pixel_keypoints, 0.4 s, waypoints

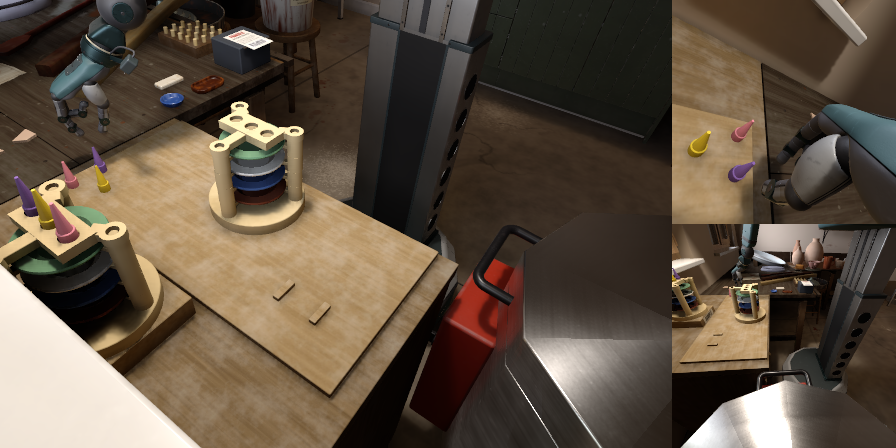R -463 -180 837, -4 71 70, -94 21 -27, 13, tips 15 27 124, 15 66 125, 6 44 74. Camera 1294, 5 -72 -70

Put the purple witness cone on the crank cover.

R239316527271397525251401523t500500500i500501500m500500500
